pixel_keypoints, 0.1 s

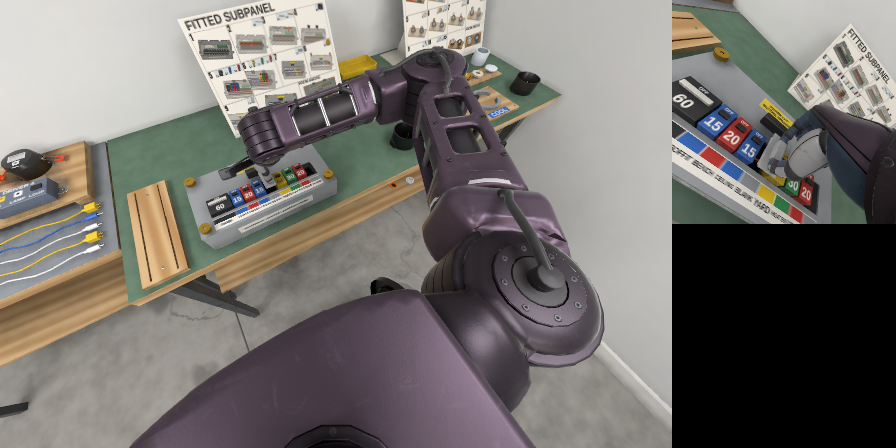R -169 -119 537, 0 47 88, -50 -76 41, 14, tips 13 21 104, 13 57 105, 6 38 55, -9 35 49, -18 34 44. Base. Camera 1375, 0 -47 -88

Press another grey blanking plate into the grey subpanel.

R409366500431430508427422497t500505499i501494499m500500500r500500500l500500500 B500500500
